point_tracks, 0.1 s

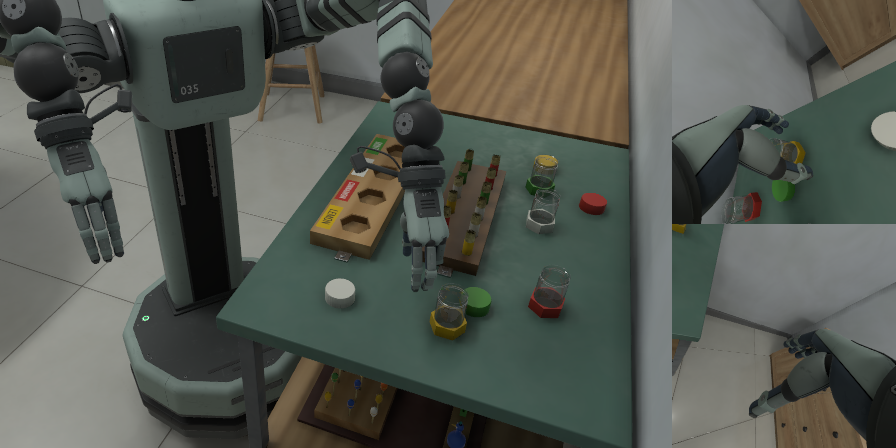R -296 6 769, -3 79 61, 48 55 -68, 81, tips 13 -10 103, 18 89 104, 3 90 105, -11 90 102. L 113 61 866, -3 79 61, -16 -61 78, 62, tips 13 -2 105, 20 -77 106, 5 -77 105, -9 -34 56. Base. Camera 667, 3 -79 -61
0: (82.8, 146.5, 0.695)
1: (96.3, 207.0, 0.803)
2: (113.4, 250.2, 0.734)
3: (0.013, -0.010, 0.103)
4: (0.018, 0.089, 0.104)
5: (0.003, 0.090, 0.105)
6: (-0.011, 0.090, 0.102)
10: (422.4, 197.5, 0.792)
11: (405.9, 247.1, 0.898)
12: (420.4, 284.5, 0.834)
13: (0.013, -0.002, 0.105)
14: (0.020, -0.077, 0.106)
15: (0.005, -0.077, 0.105)
16: (-0.009, -0.034, 0.056)
base: (0.000, 0.000, 0.000)

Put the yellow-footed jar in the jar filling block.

0: (82.7, 146.6, 0.695)
1: (96.3, 207.0, 0.803)
2: (113.4, 250.3, 0.734)
10: (430.8, 198.0, 0.788)
11: (411.9, 248.2, 0.893)
12: (429.0, 285.8, 0.829)
13: (0.013, -0.001, 0.105)
